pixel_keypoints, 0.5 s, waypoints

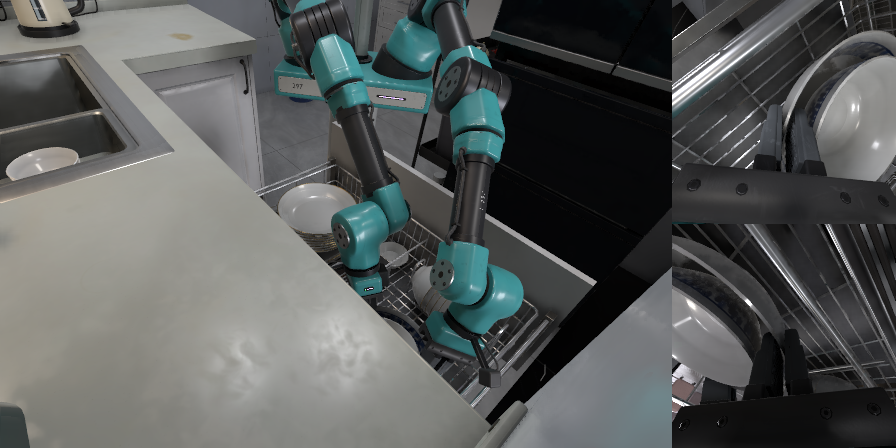R 62 175 727, 12 89 45, -18 -43 89, 7. L 173 267 658, -45 82 34, -89 -39 -23, 8. Camera 708, 6 -73 -68

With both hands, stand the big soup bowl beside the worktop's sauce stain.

R556420428557512436554505429 L671500420623583418632589416
